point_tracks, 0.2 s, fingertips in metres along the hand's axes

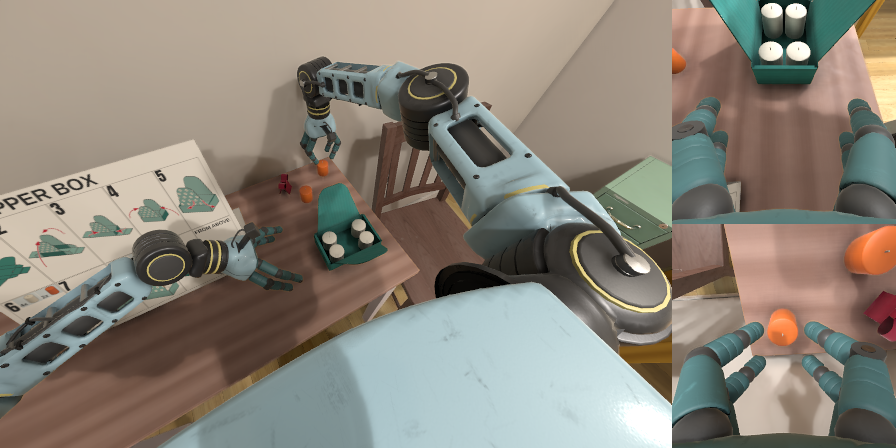R -45 -218 701, 0 54 84, -90 37 -24, 36, tips 19 -26 131, 19 26 131, -19 26 131, -19 -26 131. L -122 75 508, 65 11 75, 43 76 -49, 112, tips 18 67 132, 19 -66 131, -19 -66 131, -19 66 131. Base. Head -29 57. Camera 554, 0 -54 -84
0: (318.2, 117.2, 0.600)
1: (328.7, 150.5, 0.707)
2: (312.4, 155.8, 0.694)
3 thumb: (0.019, -0.026, 0.131)
4 index: (0.019, 0.026, 0.131)
5 middle: (-0.019, 0.026, 0.131)
6 ring: (-0.019, -0.026, 0.131)
10: (227.8, 255.9, 0.417)
11: (291.0, 281.8, 0.476)
12: (272.5, 233.4, 0.540)
13 thumb: (0.018, 0.067, 0.132)
14 index: (0.019, -0.066, 0.131)
15 middle: (-0.019, -0.066, 0.131)
16 ring: (-0.019, 0.066, 0.131)
base: (0.000, 0.000, 0.000)
head: (-0.505, 0.999)

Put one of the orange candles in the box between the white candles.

0: (319.0, 123.7, 0.617)
1: (329.0, 155.3, 0.725)
2: (313.3, 160.5, 0.711)
6 ring: (-0.019, -0.027, 0.131)
10: (227.8, 256.0, 0.417)
11: (290.9, 281.8, 0.476)
12: (272.4, 233.4, 0.540)
16 ring: (-0.019, 0.065, 0.131)
